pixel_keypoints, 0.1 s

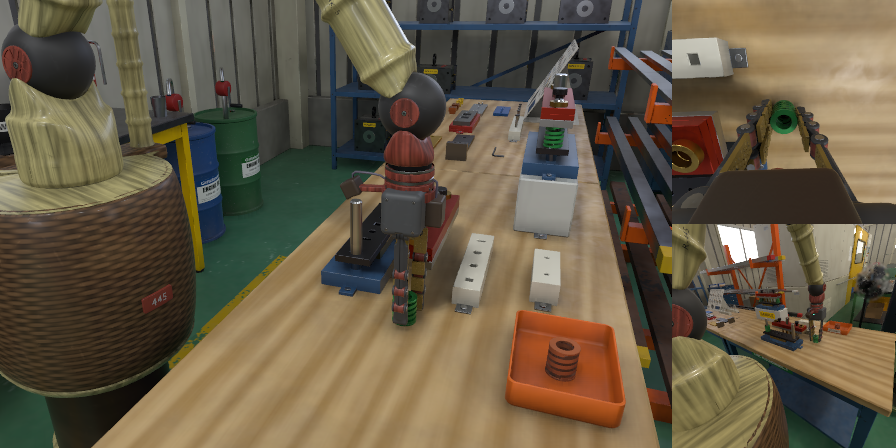R 98 112 760, 2 92 39, -35 37 -86, 33. Base. Camera 430, -1 -92 -39

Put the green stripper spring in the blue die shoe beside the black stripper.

R571491495571597490564618502 B500500500
